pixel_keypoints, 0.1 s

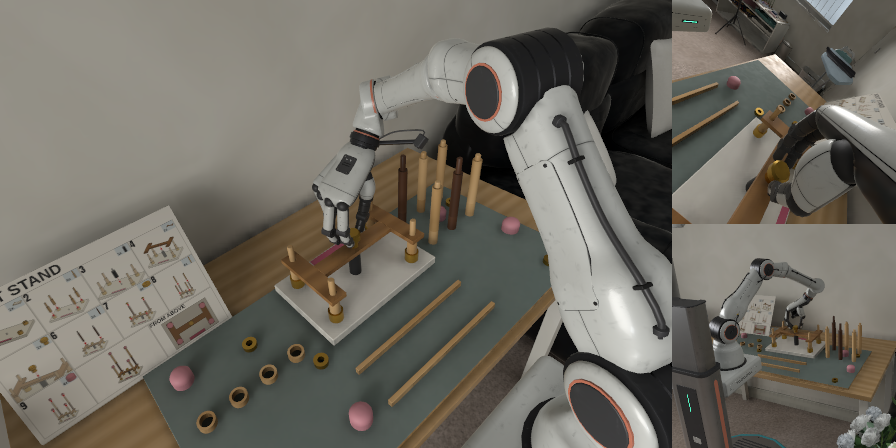R 37 19 926, 7 76 64, -65 52 -55, 30, tips 21 40 177, 34 91 178, 9 90 178, -15 61 79, -31 59 72. Base. Camera 781, -9 -76 -65

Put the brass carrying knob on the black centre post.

R513446497522506491509515507t501514496i499495499m499492497r500501500l501500500 B500500500
